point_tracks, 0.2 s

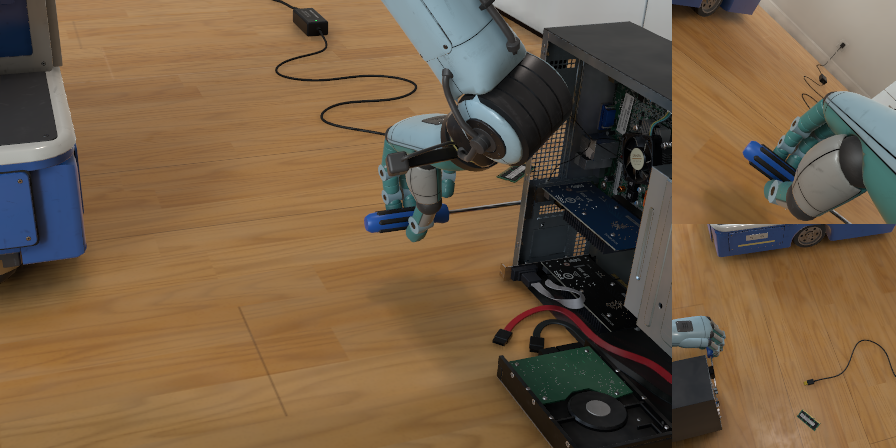R 81 -9 1043, -5 73 69, -35 -66 67, 18, tips 19 38 148, 26 75 149, 5 73 149, -15 72 145, -33 70 130. Camera 573, 3 -88 -47
0: (420.8, 129.1, 0.960)
1: (415.6, 226.7, 1.030)
2: (401.5, 204.2, 1.055)
3: (0.019, 0.038, 0.148)
4: (0.026, 0.075, 0.149)
5: (0.005, 0.073, 0.149)
6: (-0.015, 0.072, 0.145)
7: (-0.033, 0.070, 0.130)

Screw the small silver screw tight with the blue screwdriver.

0: (423.4, 125.2, 0.961)
1: (414.2, 220.3, 1.033)
2: (405.3, 206.9, 1.049)
3: (0.016, 0.051, 0.144)
4: (0.025, 0.066, 0.147)
5: (0.005, 0.068, 0.147)
6: (-0.015, 0.070, 0.144)
